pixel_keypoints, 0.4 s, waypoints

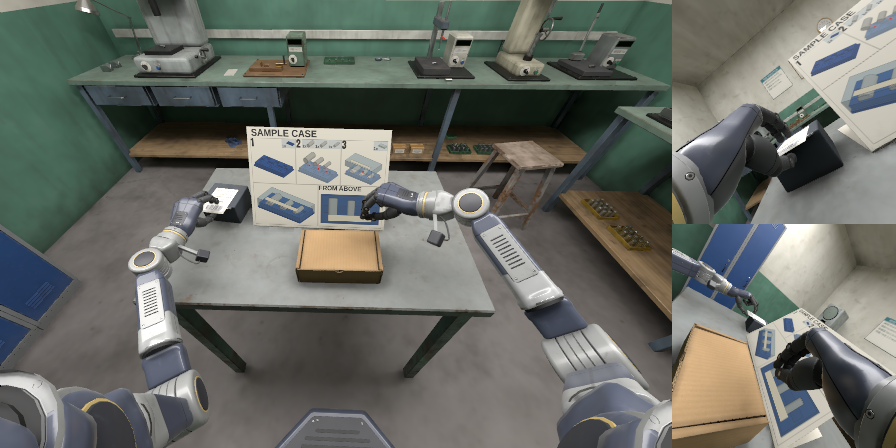R 81 -23 641, -51 37 78, -73 -66 -17, 0, tips 16 43 124, 24 53 125, 6 50 125, -10 41 61, -22 41 55. L -372 -47 747, 13 -18 98, -9 98 19, 25, tips 15 -27 125, 24 -67 125, 6 -67 126, -10 -40 66, -22 -39 60. Base. Camera 594, 0 -69 -73

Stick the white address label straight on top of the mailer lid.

R563454501534490501526480499t500504499i500499500m499499499l500500500 L348484500377482498377468503t500491500i500509500m500510500r500500499l500500499 B500500500
